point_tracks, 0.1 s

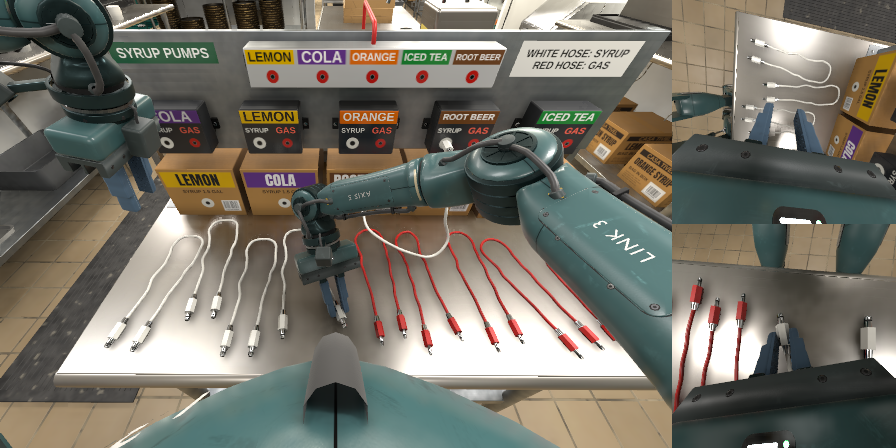R 4 161 530, 21 96 20, -93 26 -25, 16. L -278 -43 385, -20 67 71, 6 -72 69, 30. Base. Head 0 46. Camera 520, 0 -70 -72
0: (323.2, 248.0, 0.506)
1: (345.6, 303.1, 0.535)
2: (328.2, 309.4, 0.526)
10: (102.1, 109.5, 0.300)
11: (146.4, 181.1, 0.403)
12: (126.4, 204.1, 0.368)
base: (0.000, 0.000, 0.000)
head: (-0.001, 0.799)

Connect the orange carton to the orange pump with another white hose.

0: (323.1, 235.3, 0.482)
1: (342.7, 295.3, 0.508)
2: (332.5, 298.9, 0.503)
10: (124.2, 122.3, 0.311)
11: (155.6, 189.8, 0.411)
12: (141.6, 213.0, 0.376)
head: (-0.003, 0.798)
